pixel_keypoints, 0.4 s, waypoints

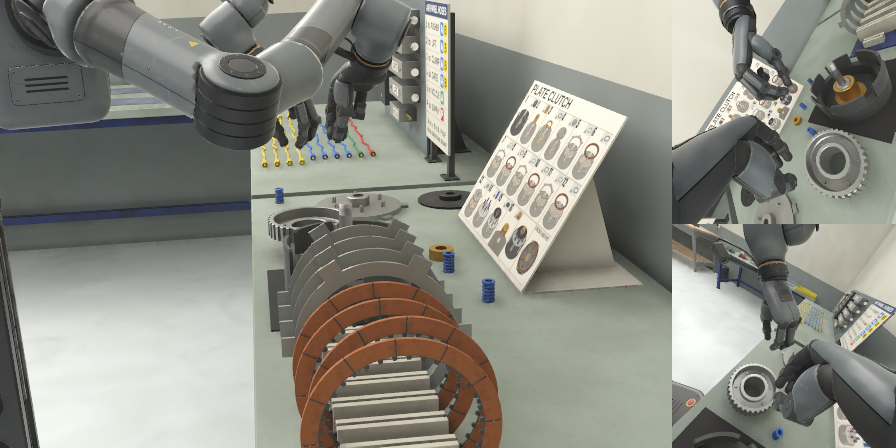R 3 -148 1379, -17 94 31, -16 -34 93, 5, tips 18 37 121, 25 58 123, 6 60 122, -13 40 65. L -79 -152 1504, 13 88 45, -93 -5 36, 17, tips 17 -30 123, 25 -64 125, 6 -64 124, -13 -40 67. Base. Camera 493, -4 -96 -29

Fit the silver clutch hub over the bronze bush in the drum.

R496328542503436534490431538t499492503i501506502m500505502r500500502 L435359524437446528453454519t500501500i500500500m500500500r500500500 B500500500
